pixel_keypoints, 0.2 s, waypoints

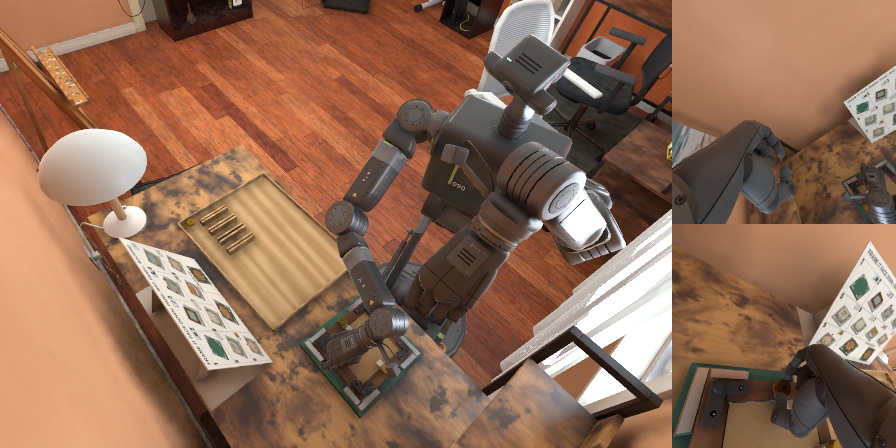R 13 375 1081, -8 60 80, -97 15 -20, 11, tips 17 29 107, 18 64 107, 7 45 62, -10 42 56, -22 41 51. L 130 107 586, -8 59 81, 75 -50 44, 6, tips 17 -32 106, 18 -62 108, 6 -43 74, -10 -41 66, -22 -39 59. Base. Camera 1145, 8 -59 -81

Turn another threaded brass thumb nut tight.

R509686500511707501497711500t500499500i500501500m500499501r500499500l500500500 L615544500593604498584616501t500500501i500500500m500500500r500500500l500500500 B500500500
